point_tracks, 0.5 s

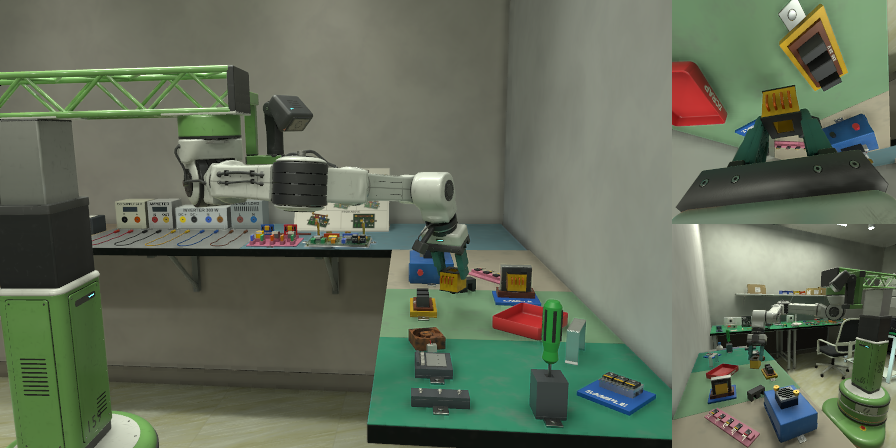R 275 110 1278, 29 82 50, -81 -7 59, 45. Base. Camera 1275, -2 -99 -16
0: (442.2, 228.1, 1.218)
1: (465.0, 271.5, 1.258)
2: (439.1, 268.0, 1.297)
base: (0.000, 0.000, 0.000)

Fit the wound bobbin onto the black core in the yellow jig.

0: (424.4, 224.3, 1.236)
1: (449.7, 269.2, 1.258)
2: (433.5, 264.5, 1.304)
